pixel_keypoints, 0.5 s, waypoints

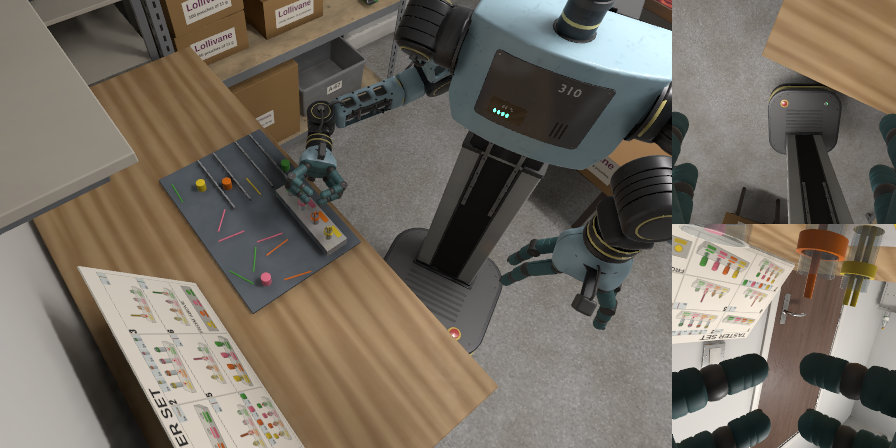R -47 -42 1006, -6 91 -41, 97 15 20, 15, tips 19 -15 109, 19 16 109, -19 16 109, -19 -16 109. L 310 92 658, -4 53 85, -88 -42 22, 112, tips 19 66 131, 19 -66 131, -19 -66 131, -19 66 131. Base. Camera 965, 4 -53 -85

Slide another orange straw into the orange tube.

R476396445467479486479480512t500500500i500500500m500500499r500500499 L761533500673565500765628500 B501501500
